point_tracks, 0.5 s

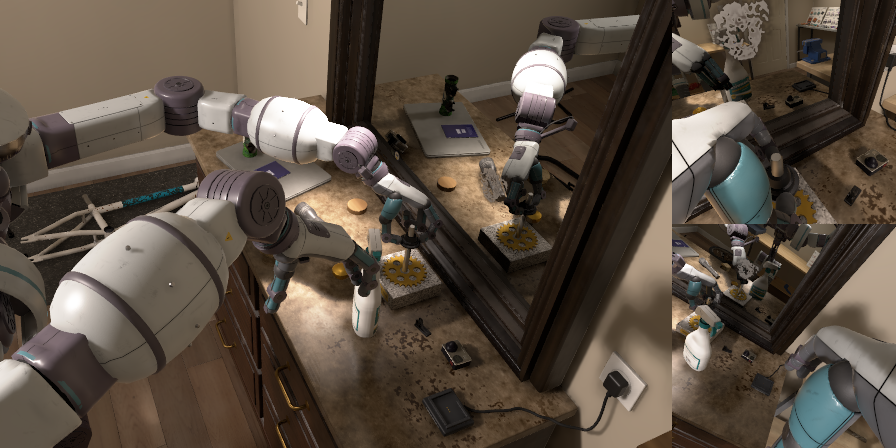R -28 103 986, -5 75 66, 92 -21 32, 119, tips 21 -14 152, 30 130 154, 6 130 155. L 171 45 1498, 5 97 23, -99 8 -14, 25, tips 24 -27 133, 25 -89 135, 9 -56 79. Base. Camera 2052, 5 -75 -66
0: (319.3, 232.0, 0.907)
1: (272.8, 301.8, 0.964)
2: (357.9, 279.4, 1.008)
3: (0.021, -0.014, 0.152)
4: (0.030, 0.130, 0.154)
5: (0.006, 0.130, 0.155)
10: (407.8, 191.4, 1.470)
11: (399.6, 243.1, 1.495)
12: (418.3, 241.4, 1.501)
13: (0.024, -0.027, 0.133)
14: (0.025, -0.089, 0.135)
15: (0.009, -0.056, 0.079)
base: (0.000, 0.000, 0.000)

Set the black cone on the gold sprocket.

0: (319.2, 232.1, 0.907)
1: (272.7, 301.9, 0.964)
2: (357.9, 279.6, 1.008)
10: (404.6, 212.4, 1.510)
11: (399.7, 262.1, 1.536)
12: (411.8, 261.0, 1.540)
13: (0.025, -0.035, 0.131)
14: (0.026, -0.081, 0.132)
